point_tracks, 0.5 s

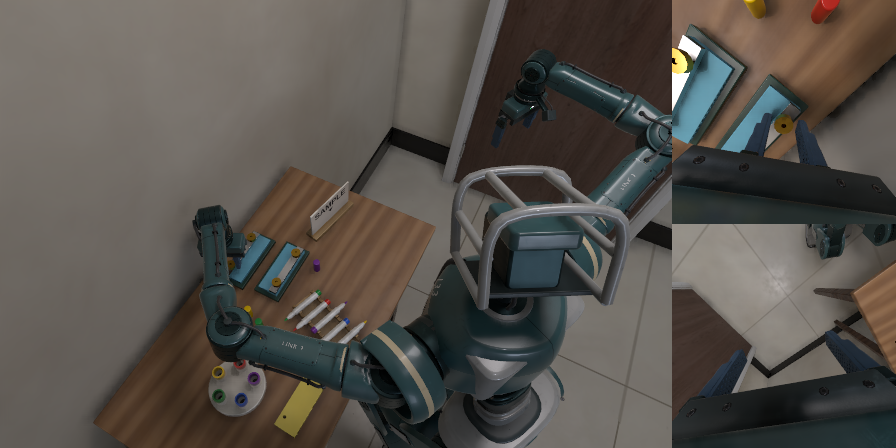R 464 -241 1250, 2 55 83, -81 49 -31, 110. L -283 106 1265, 1 55 83, -100 -1 3, 34. Base. Camera 1158, -2 -55 -83
0: (525.3, 96.2, 1.150)
1: (527.7, 121.1, 1.270)
2: (493.3, 142.3, 1.230)
10: (219.3, 238.9, 1.165)
11: (219.0, 262.3, 1.265)
12: (239.2, 262.7, 1.264)
base: (0.000, 0.000, 0.000)

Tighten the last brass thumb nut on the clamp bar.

0: (525.2, 96.2, 1.150)
1: (527.6, 121.1, 1.270)
2: (493.3, 142.3, 1.230)
10: (219.3, 238.8, 1.165)
11: (223.3, 270.6, 1.251)
12: (234.7, 254.6, 1.278)
